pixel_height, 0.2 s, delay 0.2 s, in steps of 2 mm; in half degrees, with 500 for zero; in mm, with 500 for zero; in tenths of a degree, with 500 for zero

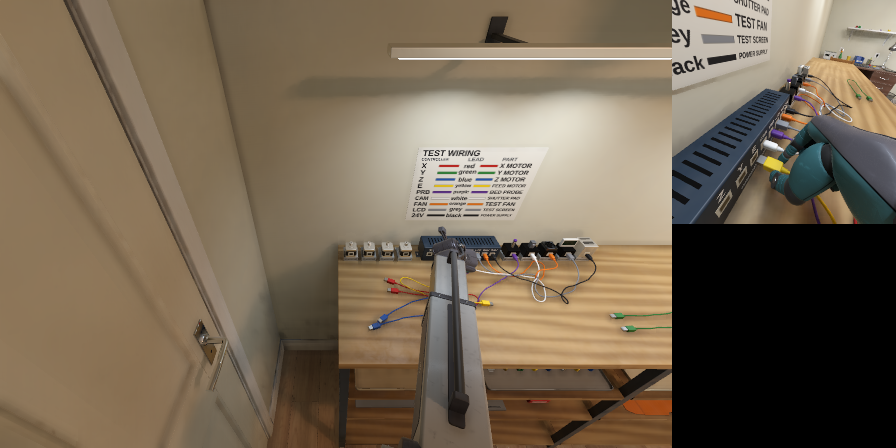R 447 808 764, -1 87 50, 100 0 2, 0, tips 16 34 122, 16 61 122, 7 33 71, -8 29 64, -17 31 57. Base. Camera 1704, 0 64 77, 100 0 0

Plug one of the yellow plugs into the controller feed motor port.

R455259448t501508498i501492498m500500500r500500498l501500501 B500500500
